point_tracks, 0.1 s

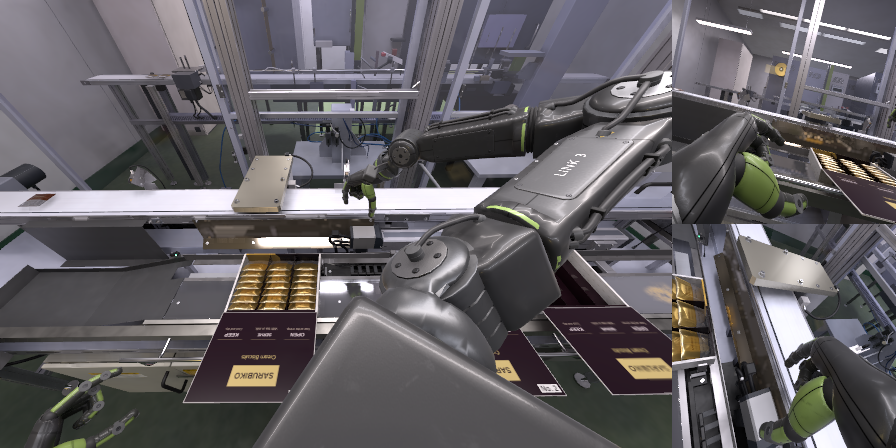R 64 -50 645, -1 77 64, -72 -45 52, 52, tips 15 1 124, 15 93 125, 6 43 74, -10 40 66, -21 39 59. L -400 318 417, 62 -24 75, 47 88 -11, 45, tips 15 -6 124, 15 -88 125, 6 -44 74, -10 -40 66, -21 -39 60. Base. Head -56 45. Camera 624, 0 -71 -71
0: (360.5, 167.2, 0.568)
1: (367.1, 211.0, 0.626)
2: (347.7, 200.8, 0.664)
3: (0.015, 0.001, 0.124)
4: (0.015, 0.093, 0.125)
5: (0.006, 0.043, 0.074)
6: (-0.010, 0.040, 0.066)
7: (-0.021, 0.039, 0.059)
10: (9.8, 460.2, 0.327)
11: (126.2, 411.2, 0.413)
12: (113.7, 377.4, 0.420)
13: (0.015, -0.006, 0.124)
14: (0.015, -0.088, 0.125)
15: (0.006, -0.044, 0.074)
16: (-0.010, -0.040, 0.066)
17: (-0.021, -0.039, 0.060)
base: (0.000, 0.000, 0.000)
head: (-0.976, 0.785)

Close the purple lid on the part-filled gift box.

0: (360.2, 167.1, 0.569)
1: (366.9, 210.9, 0.627)
2: (347.5, 200.7, 0.665)
6: (-0.010, 0.040, 0.065)
10: (68.7, 431.1, 0.374)
11: (162.4, 392.0, 0.456)
12: (149.9, 361.9, 0.461)
13: (0.015, -0.005, 0.124)
15: (0.006, -0.044, 0.073)
16: (-0.010, -0.040, 0.065)
head: (-0.973, 0.785)
